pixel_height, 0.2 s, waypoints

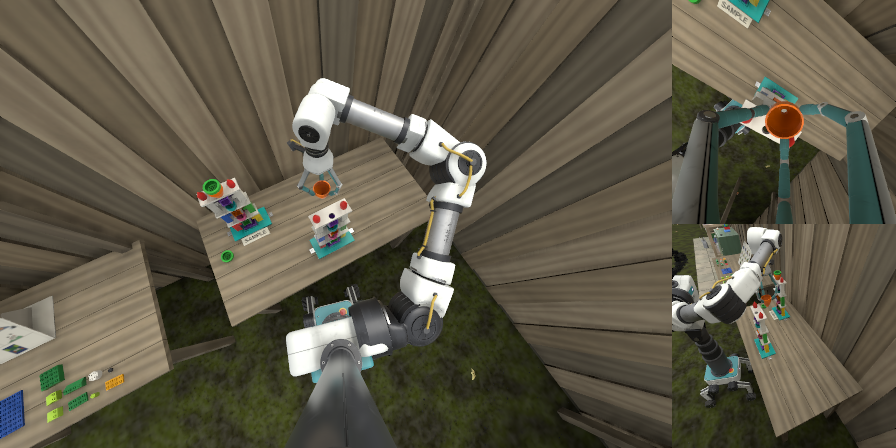R -50 661 381, -1 100 1, 85 0 52, 53, tips 0 -32 199, 28 17 199, -29 18 199. Base. Camera 1084, 0 93 36, 100 0 0

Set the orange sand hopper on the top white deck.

R328201422499492500485t500516496i479489494m521486493 B500500500
